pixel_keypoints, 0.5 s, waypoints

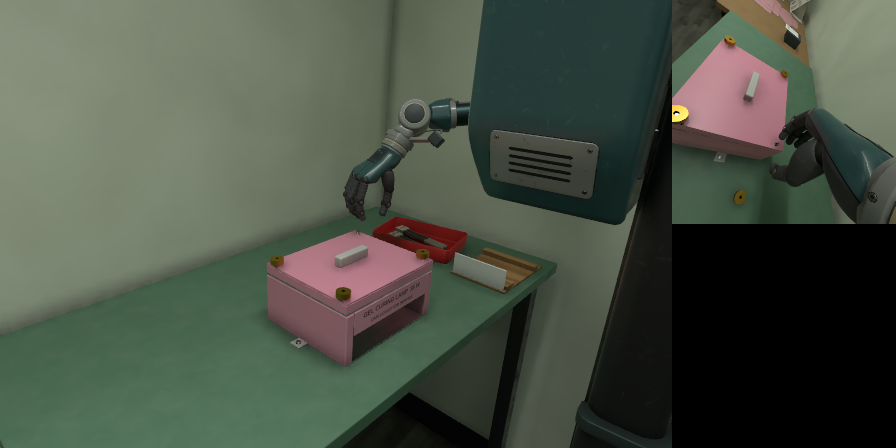R 79 -26 1042, -3 93 36, -87 15 -46, 40, tips 15 20 125, 21 75 126, 4 74 126, -12 75 122, -28 77 109. Camera 1322, 3 -93 -36

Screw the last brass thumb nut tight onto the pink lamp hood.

R556452575563521574541528569t500500500i500500500m500500500r500499500
